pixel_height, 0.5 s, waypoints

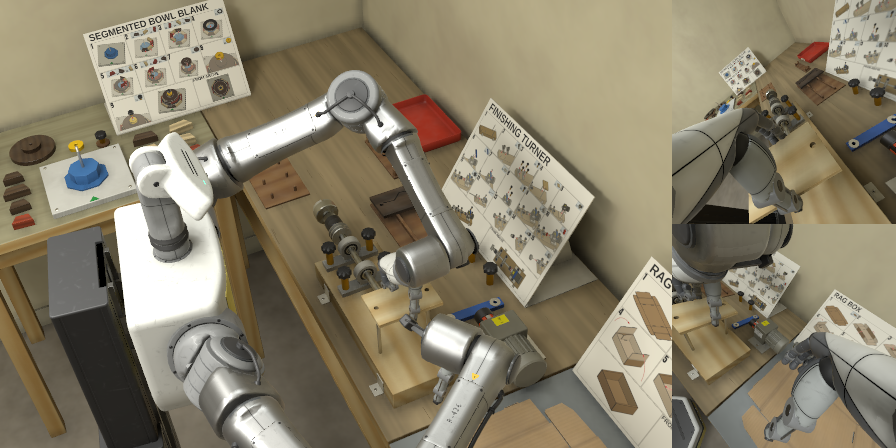R 105 1245 968, -24 97 6, 75 15 65, 89, tips 10 -2 134, 25 103 136, 6 104 135, -12 104 131. L 26 1304 1227, -1 100 2, 39 2 -92, 84, tips 11 -3 134, 26 -102 136, 7 -103 135, -11 -46 60. Base. Camera 1492, -6 66 74, 100 9 0

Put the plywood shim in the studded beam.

R457379247500500500499t500499500i500500500m500500500r500500500 L405300178499499500485t502465497i498518501m499519498r500500500 B500500500
